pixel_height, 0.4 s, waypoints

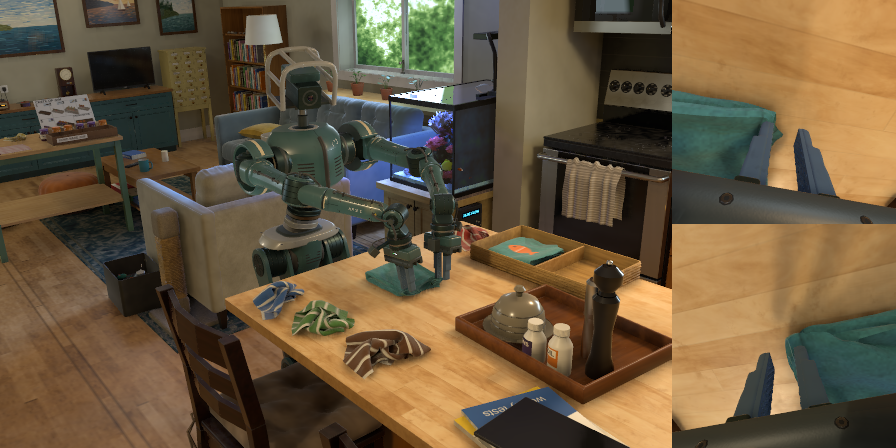R 165 801 1716, 15 99 -3, -58 11 81, 22. L 274 808 1797, -2 99 -16, 59 -11 -80, 22. Base. Camera 843, -2 33 94, 100 5 0

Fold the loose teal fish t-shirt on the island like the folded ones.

R401270087495503496500 L440259077495492498500 B500500500
